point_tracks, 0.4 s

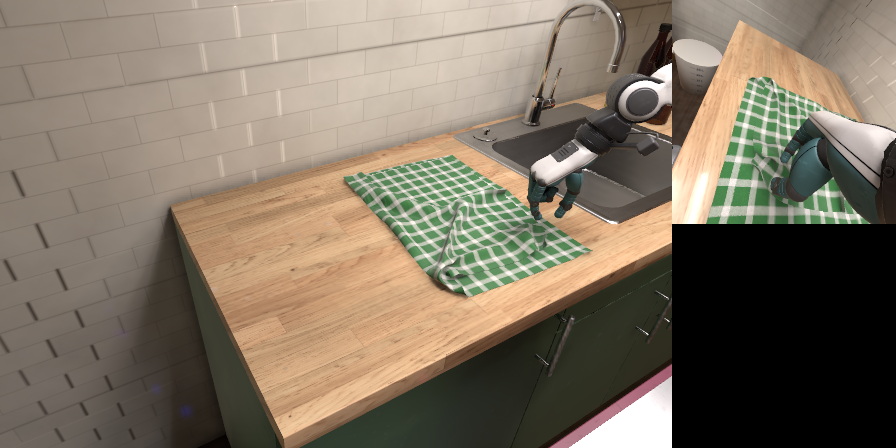R 405 -21 880, 10 81 58, -99 10 2, 12, tips 15 28 124, 15 67 125, 6 43 74, -10 40 66. Camera 555, 0 -82 -57
0: (559.6, 155.3, 0.811)
1: (556.5, 211.0, 0.880)
2: (539.7, 212.8, 0.881)
3: (0.015, 0.028, 0.124)
4: (0.015, 0.067, 0.125)
5: (0.006, 0.043, 0.074)
6: (-0.010, 0.040, 0.066)

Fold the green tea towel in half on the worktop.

0: (565.2, 176.9, 0.823)
1: (555.8, 231.0, 0.893)
2: (538.8, 231.9, 0.891)
3: (0.015, 0.026, 0.124)
4: (0.015, 0.068, 0.125)
5: (0.006, 0.043, 0.075)
